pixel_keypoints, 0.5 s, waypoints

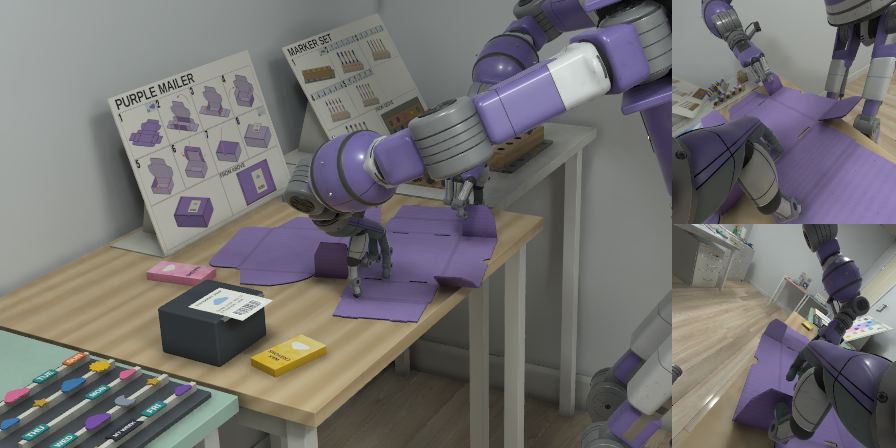R 239 -11 2012, -1 97 25, -49 22 -85, 21, tips 16 22 106, 17 72 107, 6 43 74, -10 40 66. L 61 94 1857, 15 95 28, -56 31 -76, 46, tips 12 -5 123, 15 -89 124, 6 -44 74, -10 -40 66. Base. Camera 1548, -5 -93 -36

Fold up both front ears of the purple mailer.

R633420494632518487624521488t500500500i500500500m500500500r500500500 L526492501526605499548582501t499502500i500500499m500500500r500500500 B500500500
